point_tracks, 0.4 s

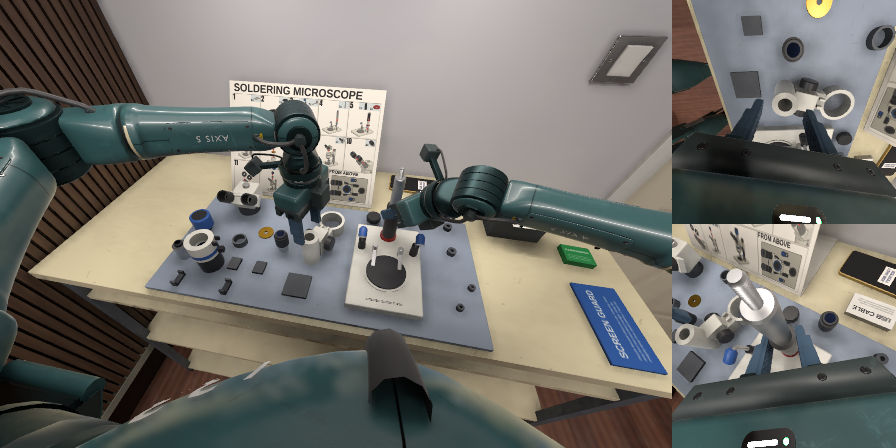R 125 -29 555, -37 7 93, 85 -38 36, 31. L -57 7 517, 0 70 72, 43 -65 63, 56. Base. Head 10 46. Camera 1342, 0 -70 -72
0: (432.6, 201.3, 0.444)
1: (383.6, 214.1, 0.546)
2: (401.7, 205.6, 0.565)
10: (301.1, 177.6, 0.431)
11: (315.8, 214.7, 0.541)
12: (296.8, 239.5, 0.493)
base: (0.000, 0.000, 0.000)
head: (0.173, 0.802)

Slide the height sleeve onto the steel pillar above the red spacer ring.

0: (432.3, 202.4, 0.445)
1: (389.1, 212.2, 0.553)
2: (396.1, 208.9, 0.560)
10: (301.3, 177.6, 0.431)
11: (316.0, 214.6, 0.541)
12: (296.9, 239.5, 0.493)
head: (0.171, 0.801)
